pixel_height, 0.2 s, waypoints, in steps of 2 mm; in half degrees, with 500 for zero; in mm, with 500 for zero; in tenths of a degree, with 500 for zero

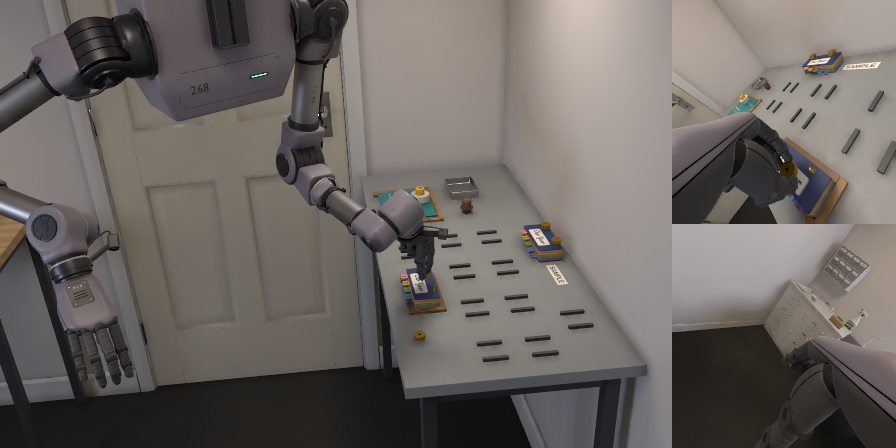R -420 681 949, 0 100 0, 53 0 -85, 96, tips 15 -12 123, 26 105 124, 5 106 125, -16 106 122, -40 102 103. L 131 826 1392, 0 100 0, -32 0 -95, 16, tips 15 -31 124, 22 -63 125, 5 -60 125, -12 -43 56, -28 -40 51. Base. Camera 1709, -4 45 89, 100 8 0

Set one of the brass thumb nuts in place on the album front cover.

L429273438500500500485t502479492i499512496m500509496r500500500l500501501 B500500500
